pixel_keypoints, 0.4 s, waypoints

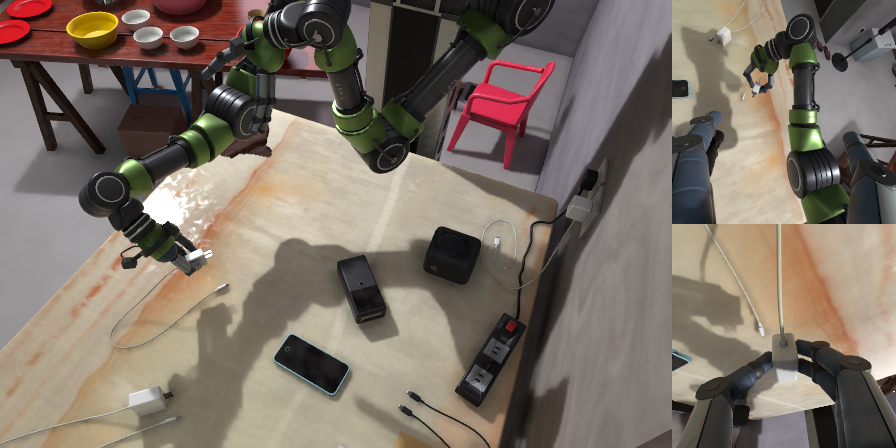R -311 78 1051, 35 38 86, -55 -65 52, 18, tips 0 -16 144, 12 18 146, -12 18 146. L -189 -229 891, -55 65 52, -67 -72 19, 126, tips 0 75 145, 12 -74 147, -12 -74 147. Base. Camera 1752, 1 -62 -78

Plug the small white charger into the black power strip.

R320523500358558504354547497t500524489i500476490m500476489 B495505535
